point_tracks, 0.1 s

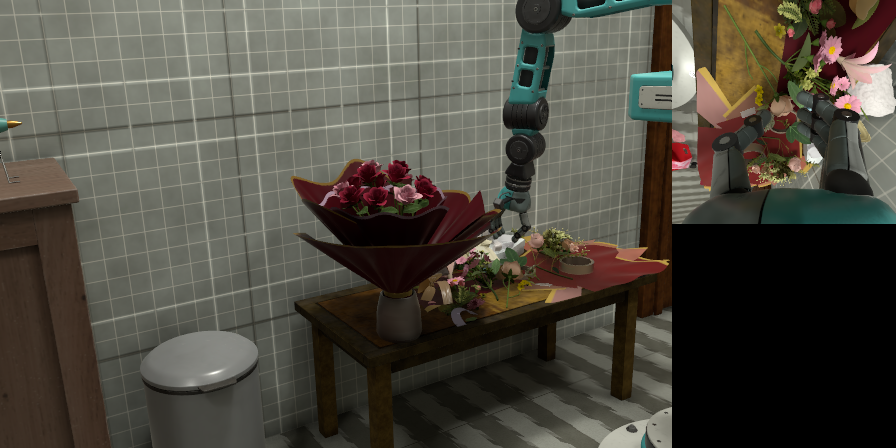R 423 26 1595, -8 90 42, -77 -32 55, 26, tips 0 -21 122, 19 20 123, 0 20 123, -19 21 124. Camera 604, -6 -97 -25
0: (515.7, 188.4, 1.544)
1: (514.9, 236.5, 1.582)
2: (497.7, 230.3, 1.608)
3: (0.000, -0.021, 0.122)
4: (0.019, 0.020, 0.123)
5: (0.000, 0.020, 0.123)
6: (-0.019, 0.021, 0.124)

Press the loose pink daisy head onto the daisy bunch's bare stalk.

0: (513.9, 194.4, 1.542)
1: (514.8, 242.4, 1.579)
2: (495.5, 238.2, 1.595)
6: (-0.019, 0.020, 0.123)
